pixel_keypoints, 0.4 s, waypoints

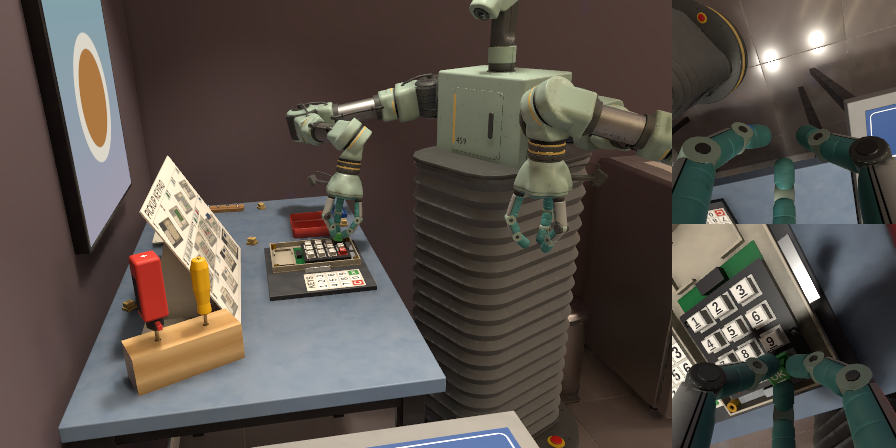R 6 19 1441, -15 97 18, 77 0 64, 10, tips 0 -13 145, 10 5 145, -13 7 145. L 357 29 1016, 3 93 36, 40 31 -86, 25, tips 0 20 147, 18 -10 147, -18 -10 147. Base. Camera 1446, -4 -94 -35

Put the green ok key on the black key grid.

R506445505499515506505515502t499509495i497498498m511490492 L705425501707528503691516498t500500500i500500500m501500500 B500500500
